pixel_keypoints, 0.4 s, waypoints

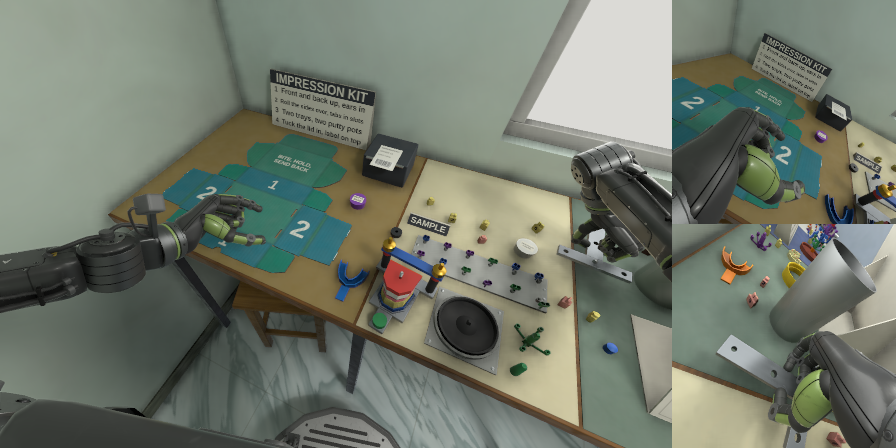R 547 60 629, -1 64 77, 84 43 -35, 13, tips 17 26 107, 18 65 108, 6 44 64, -9 40 57, -21 40 52. L -147 -2 548, 83 18 52, 23 75 -63, 41, tips 15 -9 125, 15 -85 125, 6 -44 75, -10 -40 66, -22 -39 60. Base. Camera 559, 0 -64 -77

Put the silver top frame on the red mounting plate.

R790474467740531466750535477t500511495i502488494m500500499r499502499l500501499 L350477500421514503419481497t500500500i500501500m500500500r500500500l500500500
